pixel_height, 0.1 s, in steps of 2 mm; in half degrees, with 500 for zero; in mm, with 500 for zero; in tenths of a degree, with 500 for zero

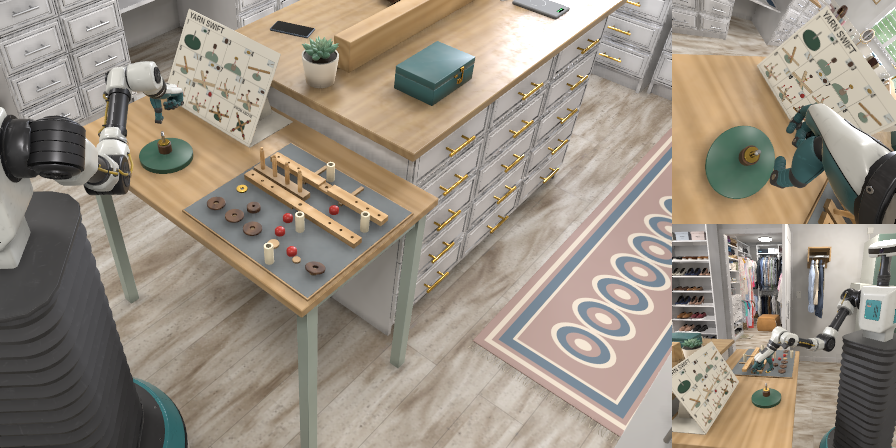R -471 1142 1657, 0 100 0, 19 0 98, 25, tips 16 19 107, 16 75 108, 6 44 74, -10 40 66, -22 39 60. Base. Camera 2088, 1 69 73, 100 -2 0

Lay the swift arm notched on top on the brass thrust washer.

R164115473500500500501t501499504i500503506m500500504r500500499l500500500 B500500500
